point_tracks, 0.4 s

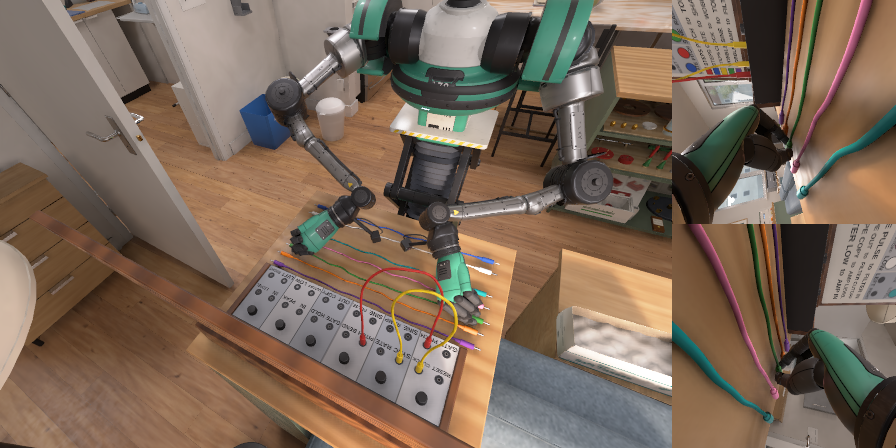R -101 59 805, -65 23 73, -48 62 -62, 0, tips 13 38 124, 16 57 127, 6 44 66, -9 41 57, -21 40 52. L 287 192 639, 69 71 15, 50 -61 61, 0, tips 13 -38 124, 16 -57 126, 7 -44 64, -10 -41 57, -22 -41 52. Base. Camera 635, -8 -67 -73
0: (324.9, 236.5, 0.717)
1: (298.7, 243.0, 0.811)
2: (294.5, 248.0, 0.798)
3: (0.013, 0.038, 0.124)
4: (0.016, 0.057, 0.127)
5: (0.006, 0.044, 0.066)
6: (-0.009, 0.041, 0.057)
7: (-0.021, 0.040, 0.052)
10: (435.3, 275.6, 0.621)
11: (472.9, 310.8, 0.645)
12: (470.8, 318.4, 0.633)
13: (0.013, -0.038, 0.124)
14: (0.016, -0.057, 0.126)
15: (0.007, -0.044, 0.064)
16: (-0.010, -0.041, 0.057)
17: (-0.022, -0.041, 0.052)
base: (0.000, 0.000, 0.000)

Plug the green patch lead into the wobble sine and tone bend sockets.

0: (323.6, 231.2, 0.705)
1: (298.6, 239.7, 0.801)
2: (294.3, 244.8, 0.788)
3: (0.015, 0.043, 0.123)
4: (0.017, 0.048, 0.124)
5: (0.006, 0.045, 0.063)
6: (-0.010, 0.043, 0.057)
7: (-0.021, 0.041, 0.051)
10: (437.2, 270.5, 0.608)
11: (473.6, 307.0, 0.636)
12: (471.5, 314.6, 0.624)
13: (0.014, -0.042, 0.123)
14: (0.016, -0.050, 0.124)
15: (0.007, -0.045, 0.064)
16: (-0.010, -0.043, 0.056)
17: (-0.022, -0.042, 0.052)
